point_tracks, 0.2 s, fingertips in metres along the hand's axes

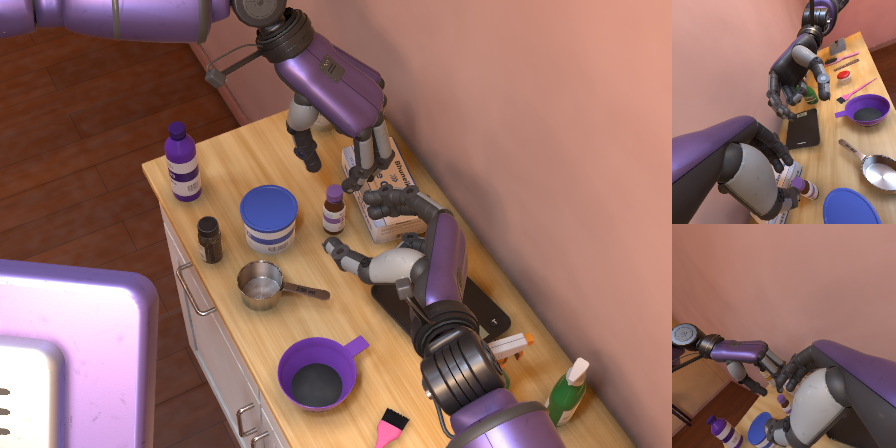R 35 4 1433, -72 -25 64, 63 -61 47, 75, tips 26 31 217, 41 132 219, 11 132 219, -18 70 115, -37 68 104. L -4 -94 1579, -4 59 81, -92 -34 20, 45, tips 26 -46 217, 42 -117 220, 11 -118 219, -17 -71 116, -37 -68 104. Camera 1388, 2 -59 -81
0: (418.5, 246.4, 1.355)
1: (338.0, 244.6, 1.410)
2: (376.5, 206.7, 1.455)
3 thumb: (0.026, 0.031, 0.217)
4 index: (0.041, 0.132, 0.219)
5 middle: (0.011, 0.132, 0.219)
6 ring: (-0.018, 0.070, 0.115)
7 little: (-0.037, 0.068, 0.104)
10: (335.8, 119.0, 1.482)
11: (315.0, 161.1, 1.585)
12: (350.5, 173.7, 1.572)
13 thumb: (0.026, -0.046, 0.217)
14 index: (0.042, -0.117, 0.220)
15 middle: (0.011, -0.118, 0.219)
16 ring: (-0.017, -0.071, 0.116)
17 little: (-0.037, -0.068, 0.104)

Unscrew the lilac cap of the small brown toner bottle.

0: (418.3, 246.3, 1.355)
1: (337.8, 244.7, 1.410)
2: (376.3, 206.7, 1.455)
4 index: (0.041, 0.132, 0.220)
5 middle: (0.011, 0.133, 0.219)
7 little: (-0.037, 0.068, 0.105)
10: (333.5, 122.4, 1.488)
11: (314.5, 164.3, 1.592)
12: (349.9, 176.1, 1.578)
16 ring: (-0.017, -0.071, 0.115)
